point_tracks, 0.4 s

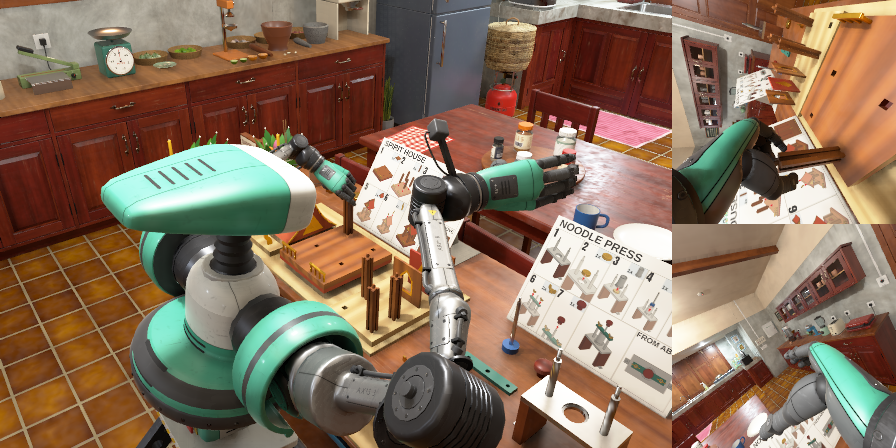R 319 -96 930, 52 -25 82, 84 -2 -54, 96, tips 15 -12 123, 21 106 124, 4 106 125, -13 107 122, -28 104 102. L 35 -73 1714, 50 50 71, -60 -39 70, 22, tips 15 -22 124, 15 -73 126, 6 -44 74, -10 -42 64, -22 -40 58. Base. Camera 986, 0 -86 -51
0: (511.4, 177.4, 0.831)
1: (495.3, 166.7, 0.961)
2: (568.5, 161.0, 0.899)
3: (0.015, -0.012, 0.123)
4: (0.021, 0.106, 0.124)
5: (0.004, 0.106, 0.125)
6: (-0.013, 0.107, 0.122)
7: (-0.028, 0.104, 0.102)
10: (326.0, 176.4, 1.630)
11: (342.3, 196.2, 1.729)
12: (350.8, 201.2, 1.700)
13: (0.015, -0.022, 0.124)
14: (0.015, -0.073, 0.126)
15: (0.006, -0.044, 0.074)
16: (-0.010, -0.042, 0.064)
17: (-0.022, -0.040, 0.058)
base: (0.000, 0.000, 0.000)

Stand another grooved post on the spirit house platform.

0: (511.3, 177.5, 0.831)
1: (495.2, 166.7, 0.961)
2: (568.5, 161.0, 0.898)
10: (324.6, 164.0, 1.584)
11: (341.4, 185.0, 1.684)
12: (350.1, 190.0, 1.654)
13: (0.016, -0.022, 0.124)
14: (0.015, -0.072, 0.126)
16: (-0.010, -0.041, 0.065)
17: (-0.021, -0.039, 0.059)
